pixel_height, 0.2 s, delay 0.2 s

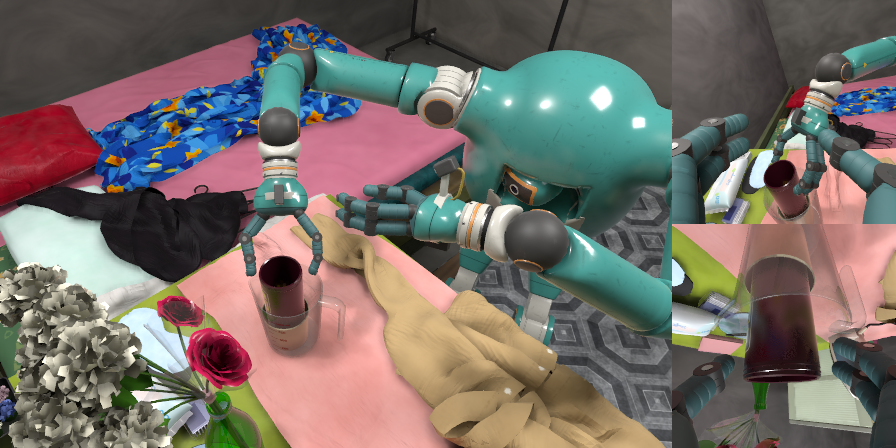R -94 647 538, 3 66 -75, 100 1 5, 86, tips 0 -52 145, 12 51 146, -12 51 147. L 31 473 515, -87 14 47, 49 34 80, 60, tips 0 39 145, 12 -38 146, -12 -38 147. Camera 835, -1 71 70, 100 1 0

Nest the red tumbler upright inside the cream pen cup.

R281225237500500500501i500500500m500500500 L360198362500500500501t500500500i500500500m500500500
